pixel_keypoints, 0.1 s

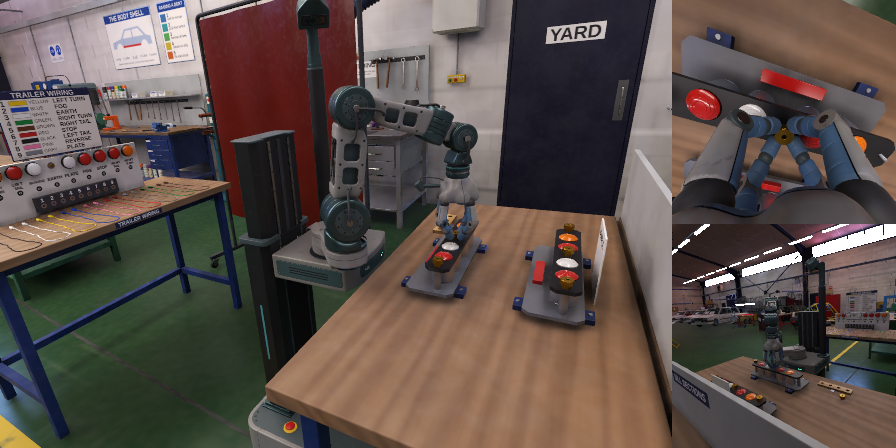R 328 24 1069, 7 93 35, 83 -25 49, 19, tips 0 -19 156, 19 0 157, 0 19 156, -19 0 156. Base. Camera 524, -7 -93 -35

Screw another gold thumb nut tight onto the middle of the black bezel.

R619449500614512508622511492t500512494i479500489m500480490r521500488 B500500500
